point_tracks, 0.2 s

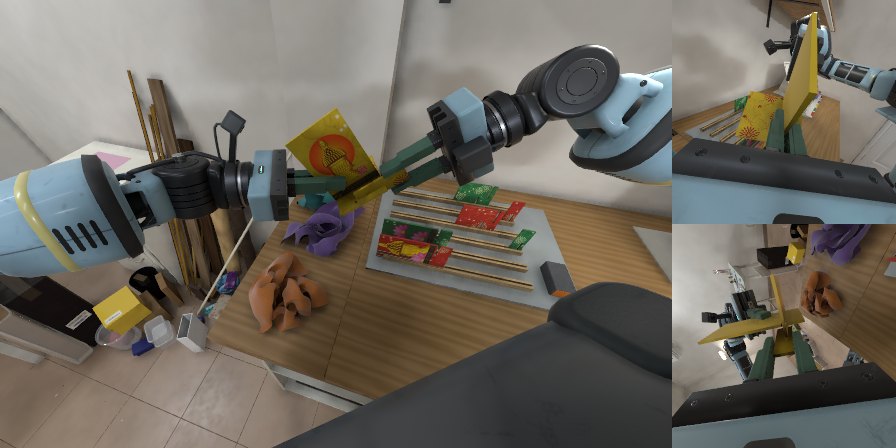R 83 -68 360, -84 42 35, 54 52 66, 25. L 1 -65 376, 99 -6 13, 14 72 -68, 3. Base. Camera 510, 0 -68 -73
0: (479.6, 129.9, 0.318)
1: (386.7, 165.3, 0.345)
2: (398.8, 185.7, 0.375)
10: (253.4, 183.2, 0.360)
11: (336.9, 184.4, 0.368)
12: (334.7, 175.1, 0.384)
base: (0.000, 0.000, 0.000)

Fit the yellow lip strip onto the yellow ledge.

0: (473.9, 133.2, 0.320)
1: (385.7, 174.1, 0.355)
2: (391.2, 183.0, 0.369)
10: (253.3, 183.2, 0.360)
11: (336.7, 183.6, 0.369)
12: (334.8, 175.5, 0.382)
